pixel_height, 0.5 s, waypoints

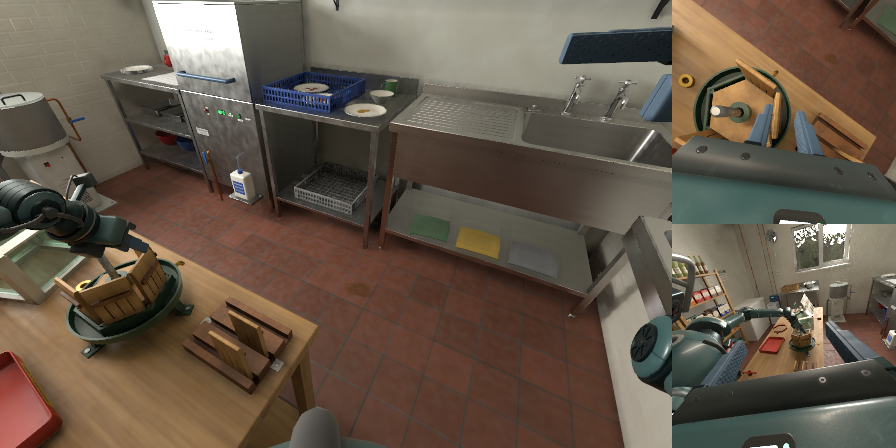R 182 37 206, -97 7 22, 21 -5 98, 110. L -427 415 440, 5 86 50, 100 -1 -9, 31. Base. Head -3 39. Camera 648, 0 63 78, 100 0 0

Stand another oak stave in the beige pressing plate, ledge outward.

R619067611 L143246247500543500501 B500500500
